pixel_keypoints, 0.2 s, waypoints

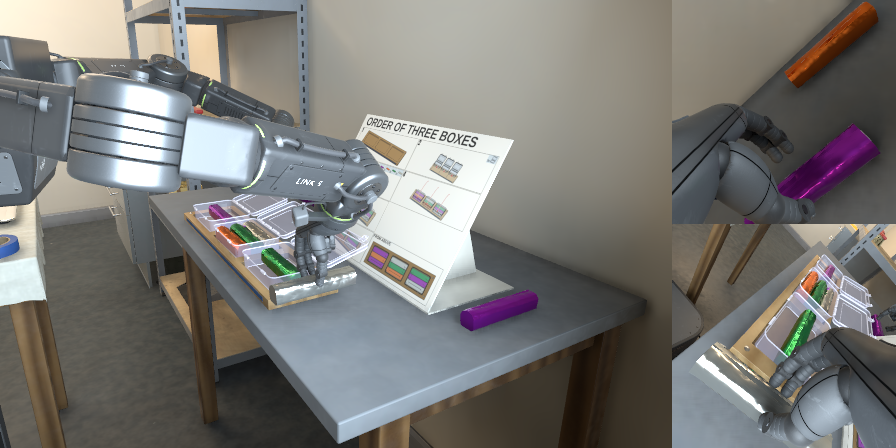R -35 78 781, 0 95 32, -50 -27 82, 22, tips 13 20 104, 20 54 106, 5 54 106, -9 36 47, -18 35 43. L -55 -91 1368, 0 95 31, -85 17 -50, 43, tips 13 -11 104, 20 -66 105, 5 -67 105, -8 -34 56, -18 -33 50. Base. Camera 391, -1 -95 -32

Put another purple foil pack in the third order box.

R475462500481578508472568492t501515496i499492498m500493497r500500500l500500500 L478390503470457505488454502t500496500i500505500m500505500r500499499l500500500 B500500500
